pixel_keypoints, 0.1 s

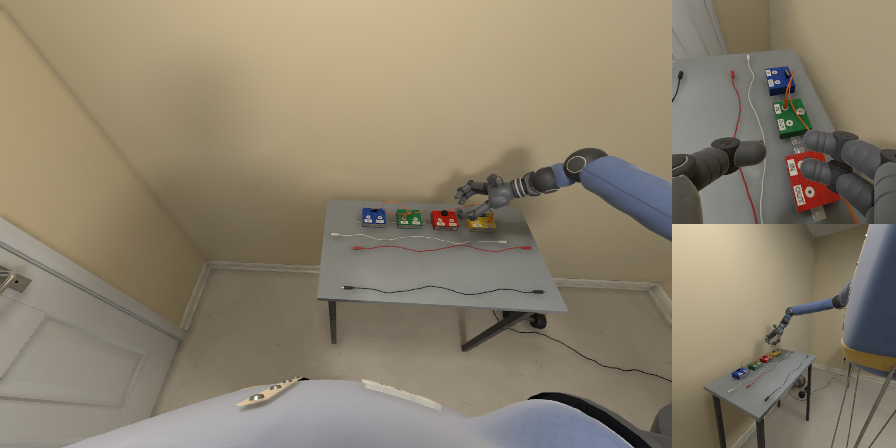R 437 -67 958, -69 23 69, 32 -75 58, 34, tips 0 -29 159, 15 28 160, -15 28 160. Base. Camera 901, -1 -60 -80

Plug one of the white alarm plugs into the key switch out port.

R667446493634480496634461505t500500500i500500500m500500500 B500500500
